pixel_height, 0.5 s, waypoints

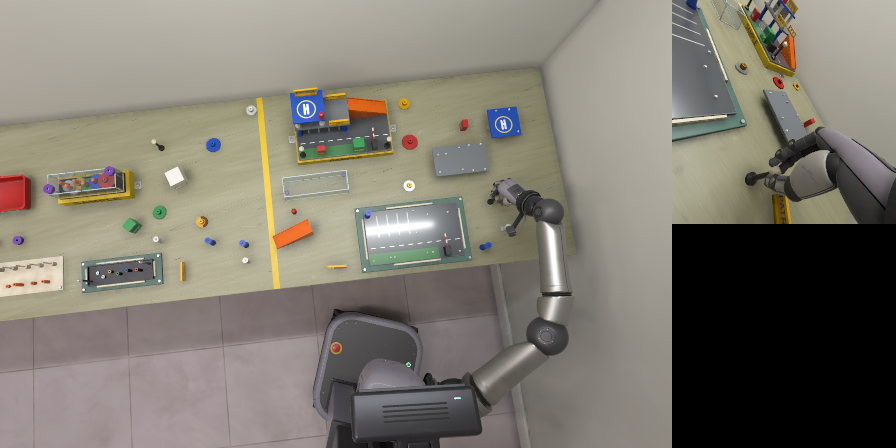R 457 1254 282, 0 100 0, -49 0 87, 8, tips 12 26 105, 20 46 106, 5 48 106, -8 34 55. Base. Camera 1319, 0 99 16, 100 0 0

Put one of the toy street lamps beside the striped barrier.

R495204110500499500492t501511496i499496498m500496497r500500496 B500499500
